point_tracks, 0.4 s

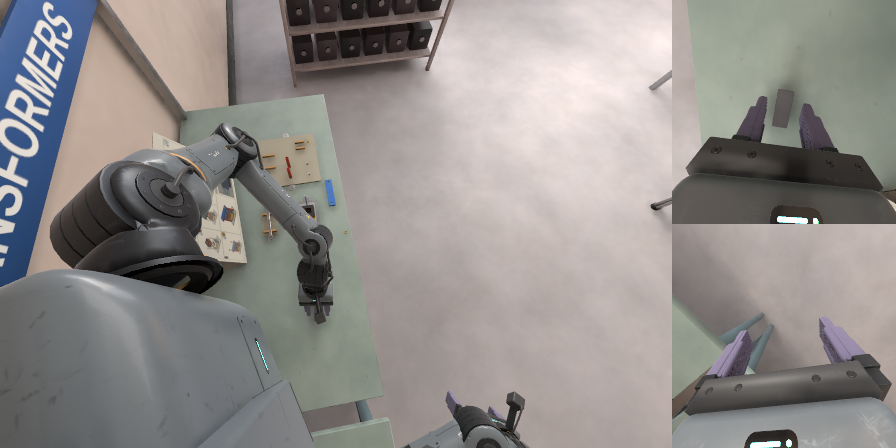R 341 462 658, 9 16 98, 94 30 -13, 94. L -55 265 801, 1 70 71, -100 1 0, 47. Base. Head 62 69. Camera 923, 0 -36 -93
0: (494.1, 436.4, 0.540)
1: (447.2, 396.8, 0.665)
2: (492.8, 414.5, 0.650)
10: (314.7, 288.6, 0.716)
11: (306.3, 309.2, 0.801)
12: (327.9, 308.9, 0.801)
base: (0.000, 0.000, 0.000)
head: (1.084, 1.199)

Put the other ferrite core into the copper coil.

0: (494.0, 436.3, 0.540)
1: (447.1, 396.7, 0.665)
2: (492.7, 414.4, 0.650)
10: (315.3, 289.7, 0.726)
11: (306.5, 309.7, 0.811)
12: (327.8, 309.8, 0.811)
head: (1.082, 1.199)
